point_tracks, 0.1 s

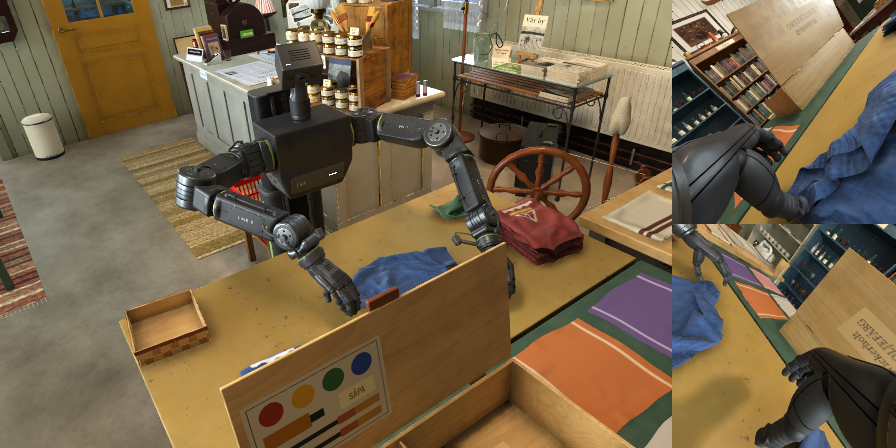R 14 182 1165, 16 87 46, 79 17 -58, 67, tips 13 0 105, 17 80 105, 3 80 105, -11 79 102, -23 77 91. L 406 176 1295, 10 99 13, -5 -13 99, 53, tips 13 -6 104, 18 -72 106, 3 -72 105, -10 -73 102, -23 -73 92. Base. Camera 888, -8 -85 -52
0: (333.0, 258.1, 1.109)
1: (326.3, 297.2, 1.190)
2: (356.7, 307.0, 1.139)
3: (0.013, 0.000, 0.105)
4: (0.017, 0.080, 0.105)
5: (0.003, 0.080, 0.105)
6: (-0.011, 0.079, 0.102)
7: (-0.023, 0.077, 0.091)
10: (490.8, 245.8, 1.279)
11: (488.7, 288.1, 1.331)
12: (499.0, 295.6, 1.259)
13: (0.013, -0.006, 0.104)
14: (0.018, -0.072, 0.106)
15: (0.003, -0.072, 0.105)
16: (-0.010, -0.073, 0.102)
17: (-0.023, -0.073, 0.092)
base: (0.000, 0.000, 0.000)

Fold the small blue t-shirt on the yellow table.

0: (332.6, 252.8, 1.126)
1: (327.3, 292.2, 1.205)
2: (354.7, 300.5, 1.159)
3: (0.012, 0.005, 0.105)
4: (0.017, 0.075, 0.105)
5: (0.003, 0.075, 0.105)
6: (-0.011, 0.074, 0.102)
7: (-0.023, 0.075, 0.092)
10: (489.3, 236.4, 1.280)
11: (487.7, 279.8, 1.329)
12: (498.0, 286.0, 1.256)
13: (0.013, -0.007, 0.105)
15: (0.004, -0.072, 0.105)
17: (-0.023, -0.075, 0.091)
